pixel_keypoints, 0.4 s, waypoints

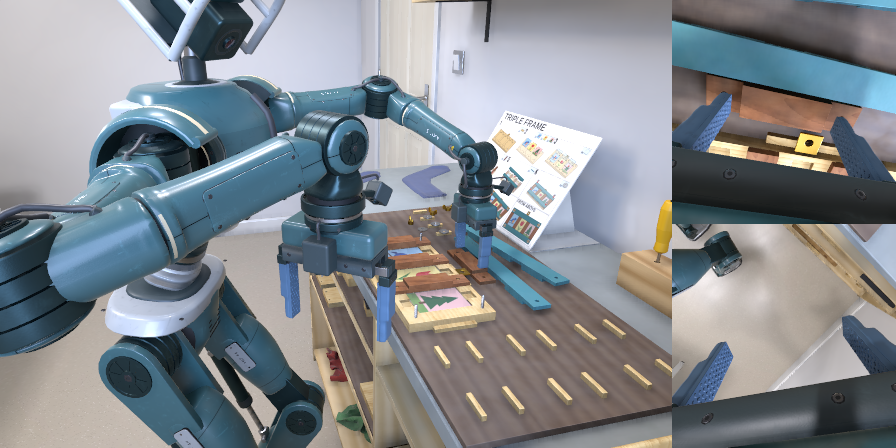R 0 110 599, 2 93 37, 89 15 -43, 110. L 295 60 1104, 3 93 37, 21 35 -91, 100. Base. Camera 515, -2 -93 -36

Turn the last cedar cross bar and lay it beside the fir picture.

R498496500453619500550656500 L636473505645567504621534504 B500500500
